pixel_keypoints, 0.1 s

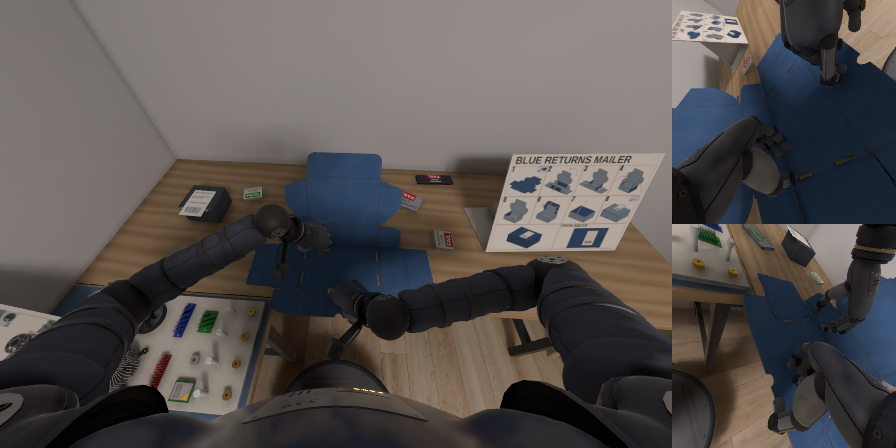R 20 230 588, 3 64 77, -60 -60 53, 29, tips 16 16 107, 16 78 108, 6 43 75, -10 40 66, -22 39 60. L -69 77 664, -21 35 91, -98 -1 -22, 30, tips 15 -24 124, 21 -70 126, 4 -70 125, -12 -70 122, -28 -72 109. Base. Head -1 52. Camera 629, 0 -61 -79

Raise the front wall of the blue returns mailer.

R505607507510642512500624503t500500500i499499500m500500500r500500501l501500499 L481519500466537499486537502t500500500i500500500m500500500r500501500l500501500 B500500500
